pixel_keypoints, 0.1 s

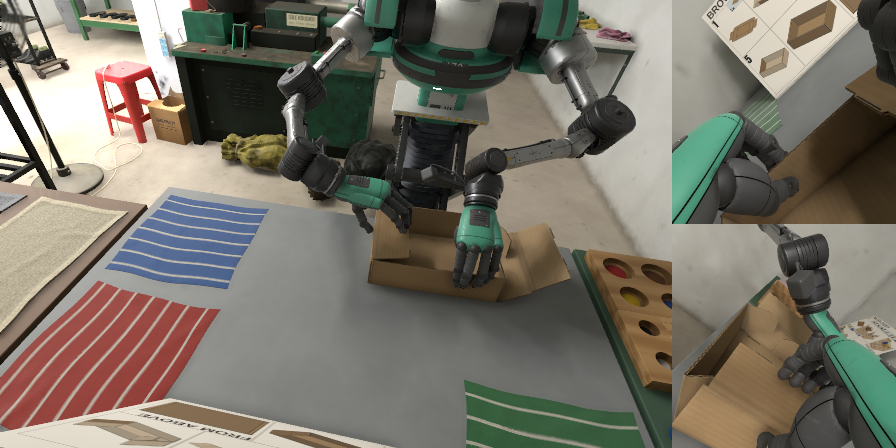R 101 0 752, 37 76 54, 92 -20 -35, 56, tips 15 12 124, 21 82 126, 4 82 125, -12 82 122, -28 84 109. L 229 102 690, -7 93 37, 27 -34 90, 0, tips 16 -42 124, 21 -55 125, 7 -53 126, -12 -53 121, -28 -53 110. Base. Camera 1357, 5 -76 -65

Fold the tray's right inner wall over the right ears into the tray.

R530429502530507504569496502t500500500i500500500m500501501r500500500l500500500 L634497507621580511622590504t499470485i499519491m498512493r500503499l503505498 B500500500
